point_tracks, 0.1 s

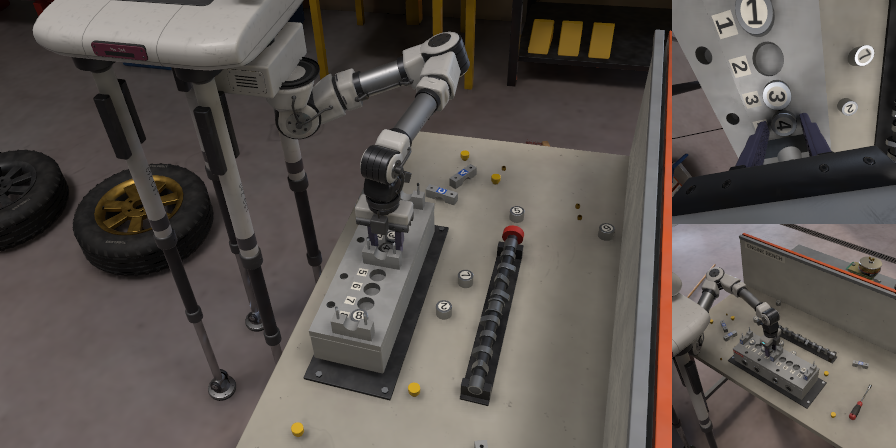R 109 48 1476, 10 72 68, 94 16 -31, 44. Base. Camera 1997, -11 -73 -68
0: (382.8, 203.6, 1.394)
1: (371.7, 242.7, 1.486)
2: (400.3, 247.8, 1.466)
base: (0.000, 0.000, 0.000)

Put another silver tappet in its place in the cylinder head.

0: (382.5, 200.0, 1.387)
1: (371.6, 239.2, 1.480)
2: (400.3, 244.2, 1.460)
